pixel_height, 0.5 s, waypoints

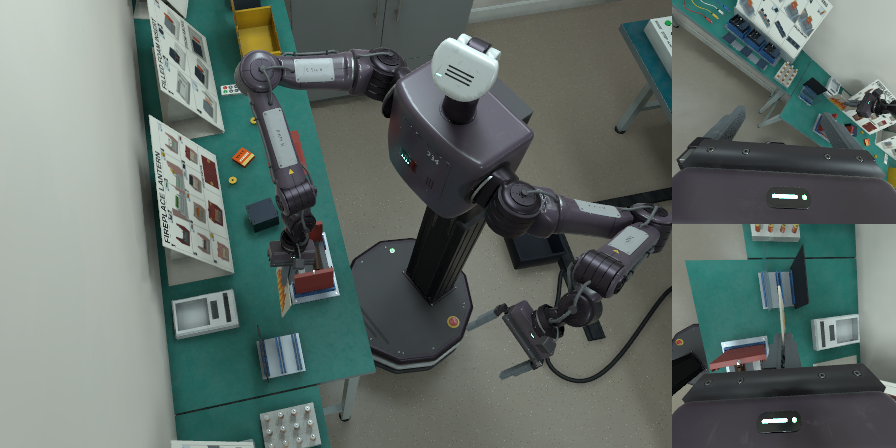R -95 1524 607, -17 91 -37, -96 -24 -17, 2. L 344 1278 358, -68 70 -19, -58 -36 73, 110. Base. Camera 1748, 2 89 45, 100 -2 0

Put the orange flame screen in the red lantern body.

R305228258499496476498 L488348471500500500500 B500500500
